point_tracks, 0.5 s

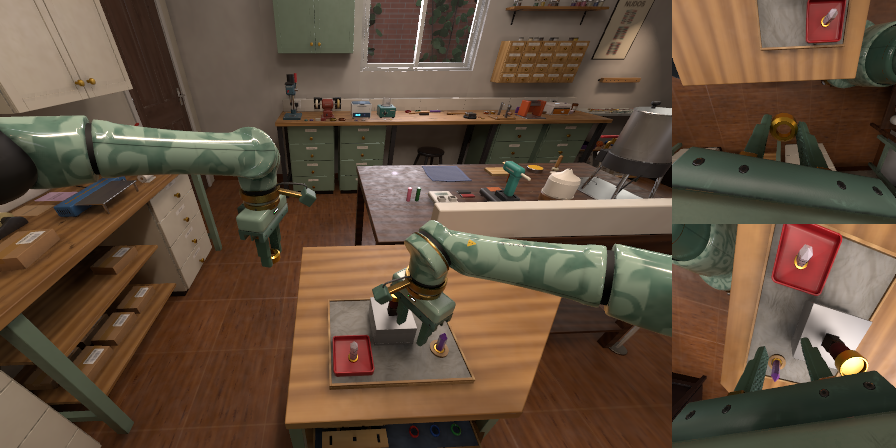R 155 214 538, -1 83 55, -53 -47 70, 46. L -133 62 545, 1 84 55, -23 53 -81, 35. Base. Camera 581, 0 -83 -56
0: (421.9, 286.3, 0.472)
1: (423.1, 340.2, 0.515)
2: (399.3, 315.9, 0.562)
10: (261.4, 202.1, 0.480)
11: (264.7, 261.8, 0.523)
12: (276.0, 245.1, 0.568)
base: (0.000, 0.000, 0.000)

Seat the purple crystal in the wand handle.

0: (463.7, 283.6, 0.480)
1: (461.7, 336.9, 0.523)
2: (435.0, 313.2, 0.569)
10: (261.4, 201.9, 0.479)
11: (268.5, 256.1, 0.537)
12: (272.6, 250.0, 0.553)
